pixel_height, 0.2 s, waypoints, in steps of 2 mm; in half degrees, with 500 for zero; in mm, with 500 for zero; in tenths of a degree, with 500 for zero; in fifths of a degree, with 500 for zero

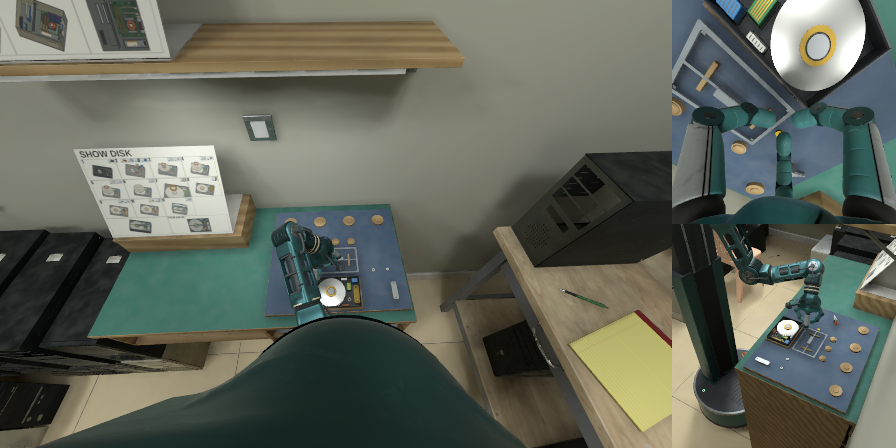R -51 752 362, 3 100 0, -95 3 -32, 22, tips 0 -20 136, 16 9 136, -17 10 136. Base. Head 7 54. Camera 1673, 0 81 59, 100 0 0

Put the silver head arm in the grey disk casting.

R307258460500486502496t500501500i497498499m503498499 B500500500
